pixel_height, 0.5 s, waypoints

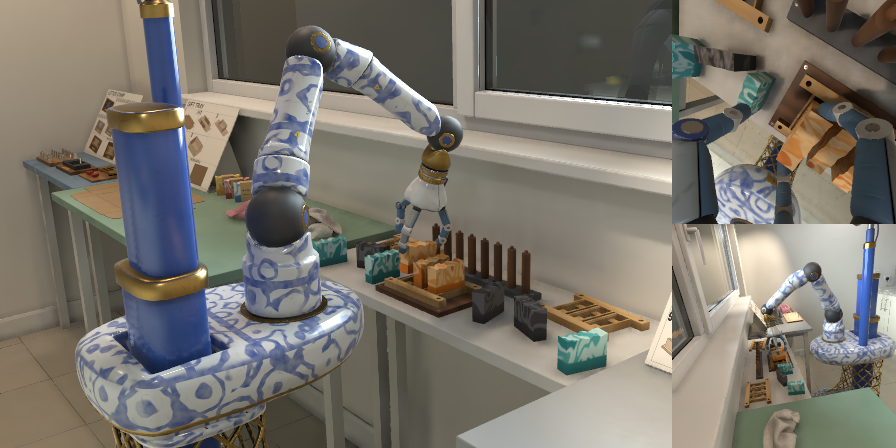R 140 518 1671, -27 94 20, 50 31 -81, 86, tips 0 -50 146, 45 25 146, -45 25 146. Base. Camera 627, -1 27 96, 100 5 0

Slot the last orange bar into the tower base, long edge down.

R412243099500500500486t500500500i484497499m517497498 B500500500
